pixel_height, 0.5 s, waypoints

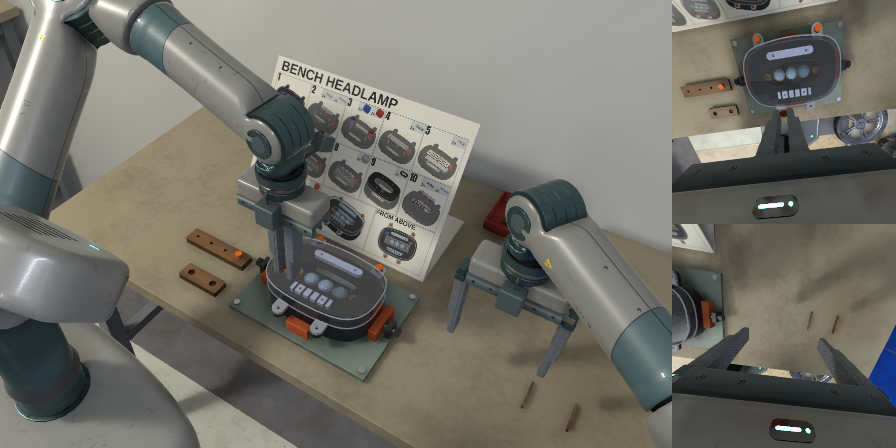R 248 724 497, 0 100 0, 85 0 -53, 128. L -64 694 615, 0 100 1, 84 0 -54, 12. Camera 840, 1 70 72, 100 -2 0

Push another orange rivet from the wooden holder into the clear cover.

R497343116500500500499 L315309108500500499488
